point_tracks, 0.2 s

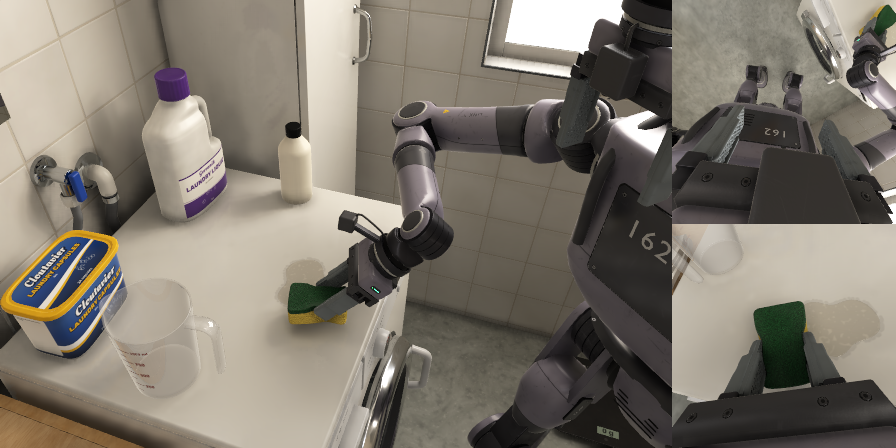R -17 121 916, -71 52 48, 3 -65 76, 46. L 260 -61 531, 0 76 65, -43 -59 68, 94. Camera 1589, 0 -76 -65
0: (380.1, 261.8, 0.859)
1: (323.8, 313.0, 0.891)
2: (325.7, 282.5, 0.941)
10: (658.6, 34.5, 0.452)
11: (567.7, 129.9, 0.570)
12: (660.5, 191.9, 0.492)

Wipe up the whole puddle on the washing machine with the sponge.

0: (380.9, 262.7, 0.878)
1: (325.7, 311.8, 0.912)
2: (328.0, 282.4, 0.961)
10: (658.6, 34.7, 0.452)
11: (567.6, 130.1, 0.570)
12: (660.5, 192.1, 0.492)
